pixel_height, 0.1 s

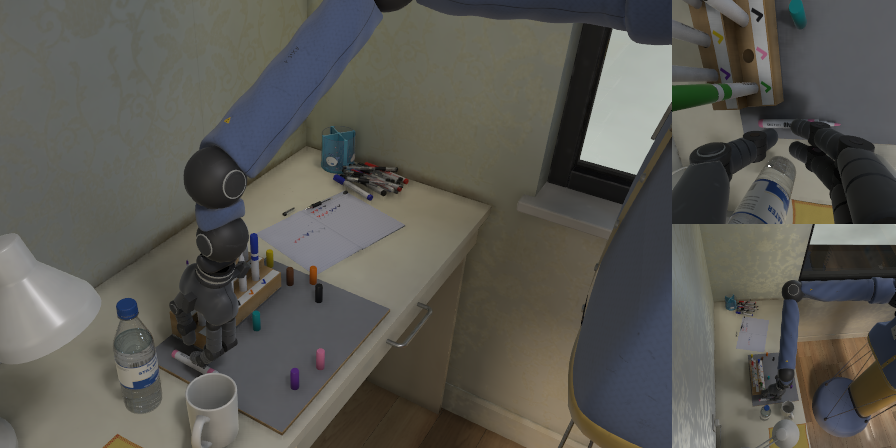R -216 848 887, -25 96 14, 72 28 -63, 14, tips 0 -19 177, 15 17 179, -15 17 178. Base. Camera 922, 2 56 83, 100 -3 0

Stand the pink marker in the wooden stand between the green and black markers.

R204335100489537498499t500500500i500500500m500500500 B500500500
